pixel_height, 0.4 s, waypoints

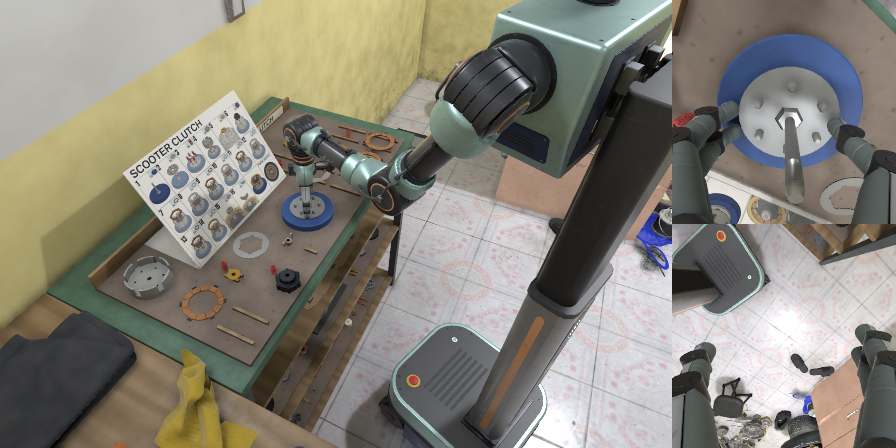R 445 782 1120, 0 100 0, -23 0 97, 126, tips 0 -75 146, 12 74 147, -12 74 147. L -93 886 968, 0 100 0, 7 0 -100, 83, tips 0 50 146, 12 -49 147, -12 -49 147. Base. Camera 940, -1 71 70, 100 1 0

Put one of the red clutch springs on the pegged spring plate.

R492137158500500500500t500500500i500500500m500500500 L302199067500502500498t500498500i500502500m500502500 B500500500
